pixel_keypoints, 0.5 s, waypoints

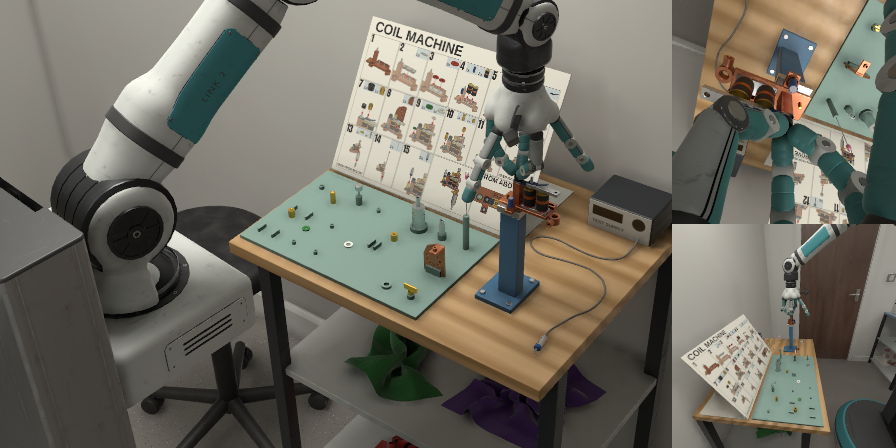R 275 -80 1639, 7 80 59, -33 -54 77, 4, tips 0 -8 141, 98 -32 141, 7 8 142, -7 8 142, -97 -32 142. Base. Camera 1162, -6 -80 -59

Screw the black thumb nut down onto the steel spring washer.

R684317501689433495674409506t500487506i514495489m506509504r495510504l484495488 B500500500
